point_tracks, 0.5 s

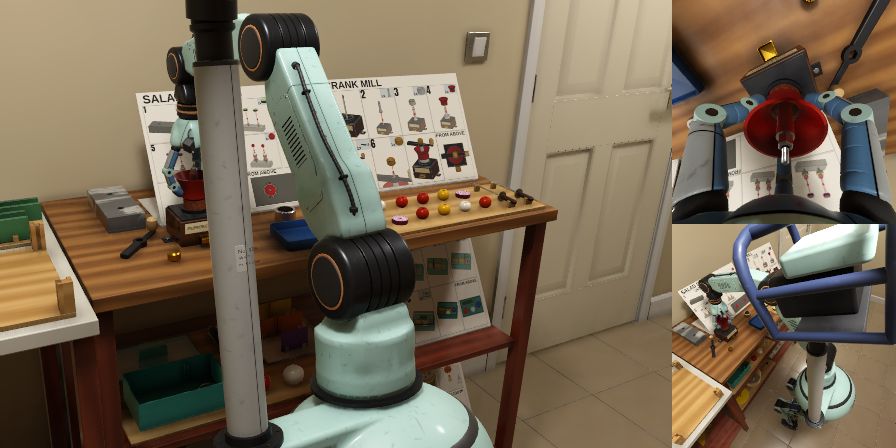R -292 -76 1504, -4 93 37, -91 -19 38, 50, tips 0 -31 146, 30 17 146, -29 17 147. Base. Camera 600, 4 -93 -37
0: (192.0, 129.8, 1.460)
1: (208.4, 189.2, 1.491)
2: (180.1, 183.5, 1.518)
3: (0.000, -0.031, 0.146)
4: (0.030, 0.017, 0.146)
5: (-0.029, 0.017, 0.147)
base: (0.000, 0.000, 0.000)

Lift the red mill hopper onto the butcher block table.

0: (195.1, 88.7, 1.424)
1: (208.7, 149.9, 1.458)
2: (185.9, 145.9, 1.479)
3: (0.000, -0.021, 0.143)
4: (0.015, 0.008, 0.141)
5: (-0.014, 0.009, 0.141)
